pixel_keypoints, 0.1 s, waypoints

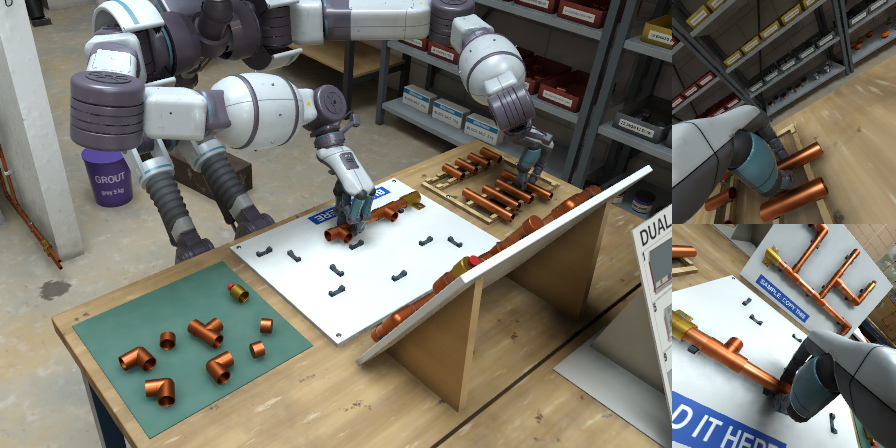R 26 0 1355, -13 86 49, 60 46 -66, 9, tips 21 37 153, 23 78 154, 9 55 79. L 470 -104 1546, -4 82 57, -73 37 -58, 8, tips 21 -37 153, 23 -78 155, 8 -54 93. Base. Camera 1607, 4 -82 -57

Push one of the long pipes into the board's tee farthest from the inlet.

R516425496510494500516500504t502516496i503484495m500500500 L700370500687438502691434499t500493498i502509497m500500498 B500500500
